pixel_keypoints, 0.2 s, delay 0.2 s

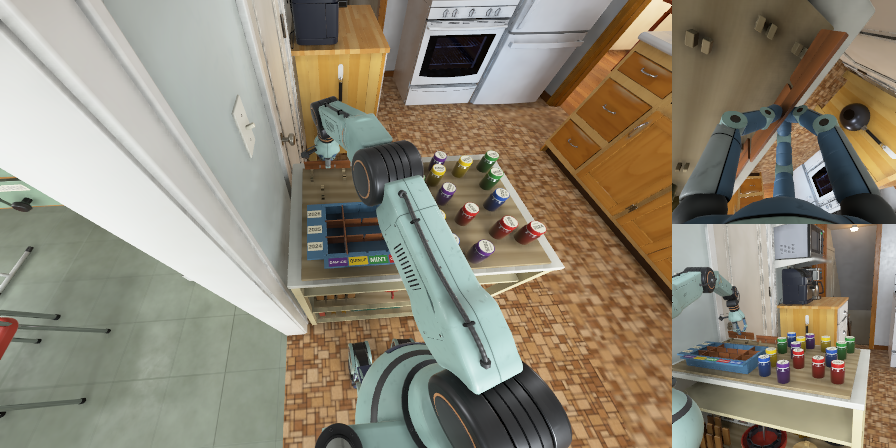R -34 -248 883, -2 28 96, -7 -96 27, 0, tips 0 -11 146, 4 3 146, -5 3 145. Base. Head -4 58. Camera 684, 0 -53 -85

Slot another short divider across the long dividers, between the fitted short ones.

R491354412492399415492379430t500529479i467480466m533481467 B500500500 E500499
